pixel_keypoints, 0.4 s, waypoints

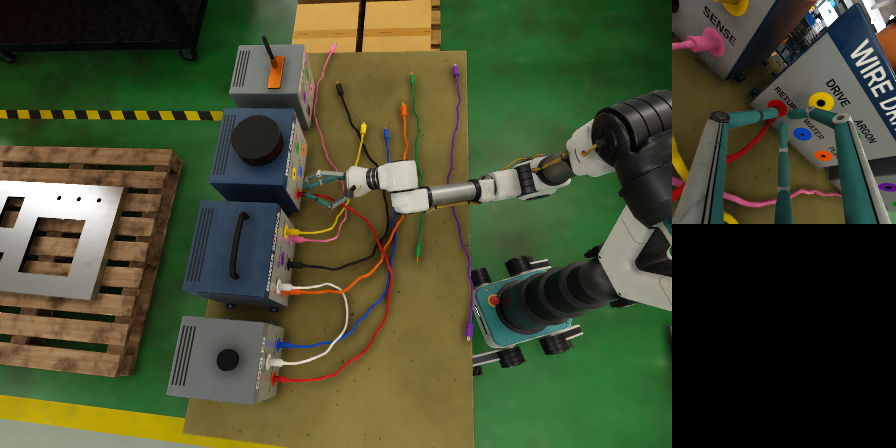R -83 -105 1130, -87 7 49, -6 -100 4, 16, tips 0 -17 198, 11 7 197, -12 6 198. Base. Camera 1089, -12 -32 -94

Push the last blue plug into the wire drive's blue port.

R520429478486438495489413493t500495501i508504502m493505502 B500500500
